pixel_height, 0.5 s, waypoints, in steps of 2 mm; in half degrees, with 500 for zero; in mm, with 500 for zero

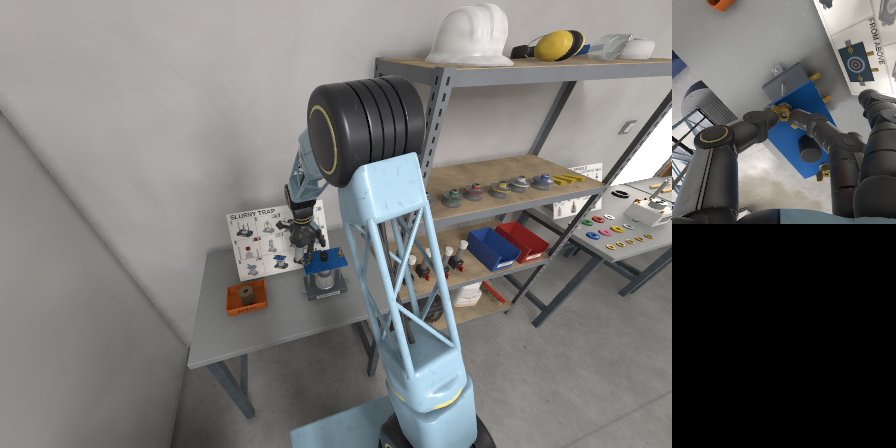R -112 658 641, 0 100 1, 33 -1 95, 11, tips 0 -18 175, 30 95 176, 0 16 177, -30 97 176. Camera 1657, 0 61 79, 100 0 0

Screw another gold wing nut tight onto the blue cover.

R305257499499520500489t500517492i500500500m500472486r500500500
